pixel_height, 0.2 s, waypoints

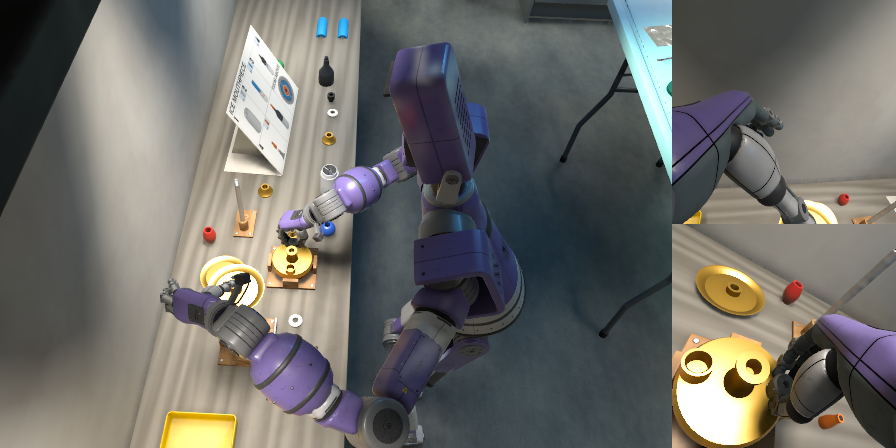R -96 1451 999, 1 100 -1, -94 1 33, 19, tips 14 29 124, 24 63 125, 6 63 125, -10 40 62. L -246 1048 617, -2 64 76, 100 0 3, 96, tips 15 12 123, 21 -106 124, 4 -106 125, -13 -107 122. Base. Camera 1522, 1 81 59, 100 -2 0

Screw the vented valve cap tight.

R293241073501567500485t502515496i498491497m500494498r500501496 L200284476500500500500 B500500500
